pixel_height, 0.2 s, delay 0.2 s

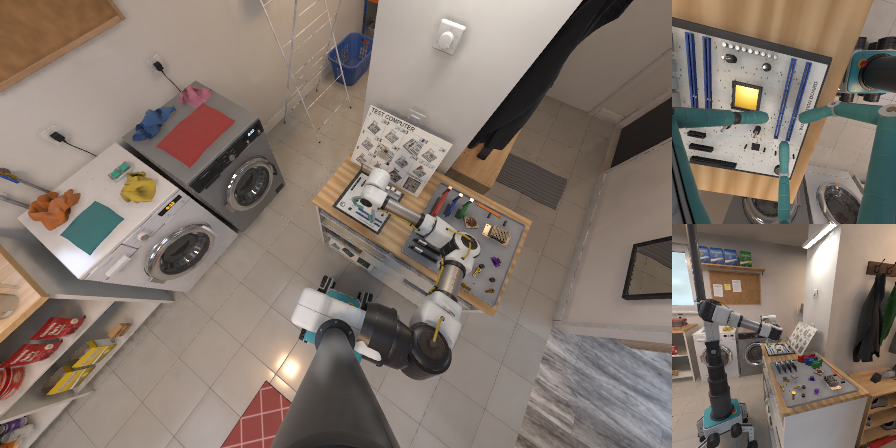R 152 1010 450, 0 100 1, -79 1 -62, 44, tips 0 -29 168, 24 14 167, -25 14 168. Base. Camera 1059, 0 93 36, 100 0 0

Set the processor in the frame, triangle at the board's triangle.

R391222048499518500500t500500500i500500500m500499500 B500500500
